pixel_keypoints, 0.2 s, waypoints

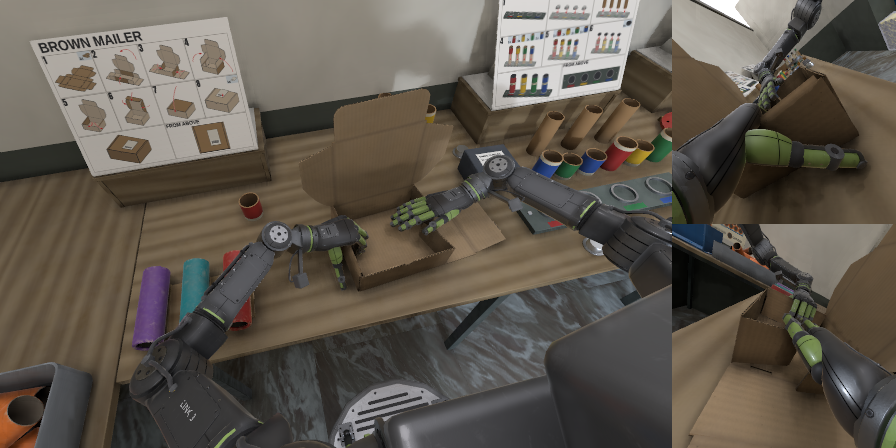R 232 31 798, -31 78 54, -92 -9 -38, 30, tips 57 104 74, 27 144 97, 4 153 102, -18 144 98, -40 123 85. L 57 63 777, 49 37 79, -81 52 27, 43, tips 93 14 92, 21 -44 118, 5 -44 116, -10 -38 110, -22 -44 102. Base. Camera 686, -3 -59 -81

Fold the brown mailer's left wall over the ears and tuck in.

R613462512599523509581520506t500499501i500499501m500500500r500500500l500500500 L498515507511550506534529504t500500500i500500500m500500500r498489505l499497501 B500500500
